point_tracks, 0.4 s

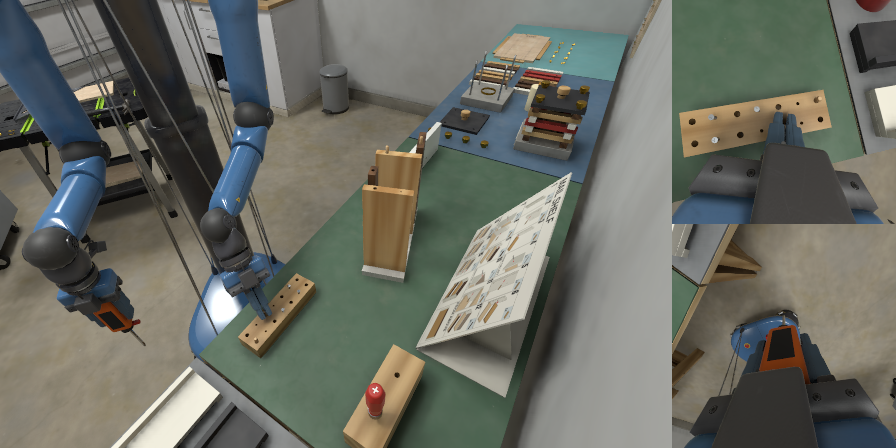R -488 202 775, 7 71 70, -95 26 -17, 46. L -167 203 811, 39 89 22, -81 45 -38, 6. Base. Camera 1557, -7 -71 -70
0: (83.6, 282.0, 0.691)
1: (130.2, 309.7, 0.781)
2: (98.6, 318.7, 0.770)
10: (239.3, 265.7, 0.784)
11: (257.7, 313.6, 0.806)
12: (267.7, 307.4, 0.816)
base: (0.000, 0.000, 0.000)

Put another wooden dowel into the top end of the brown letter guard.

0: (83.4, 281.7, 0.691)
1: (127.8, 310.0, 0.779)
2: (100.7, 317.8, 0.770)
10: (240.2, 245.2, 0.754)
11: (261.8, 294.3, 0.778)
12: (269.6, 289.3, 0.786)
